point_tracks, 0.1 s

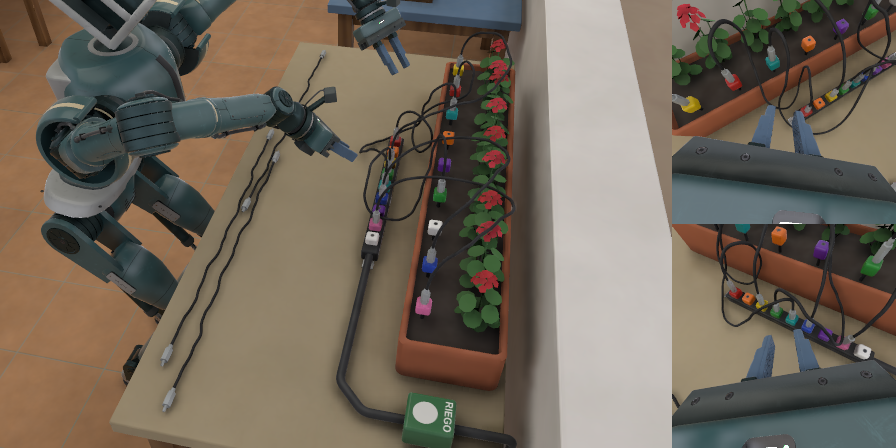R 23 -154 1380, 68 34 65, 43 54 -73, 28. L 148 -371 1524, 50 85 19, -79 53 -31, 25. Base. Camera 1000, 0 -71 -70
0: (305.5, 125.9, 1.302)
1: (340.7, 145.3, 1.397)
2: (350.7, 155.7, 1.362)
10: (373.1, 18.7, 1.501)
11: (390.6, 69.5, 1.517)
12: (405.2, 60.7, 1.531)
base: (0.000, 0.000, 0.000)

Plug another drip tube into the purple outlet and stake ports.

0: (297.3, 133.2, 1.256)
1: (329.4, 157.9, 1.354)
2: (340.3, 167.1, 1.321)
10: (364.5, 19.8, 1.482)
11: (378.9, 72.4, 1.509)
12: (394.6, 63.7, 1.520)
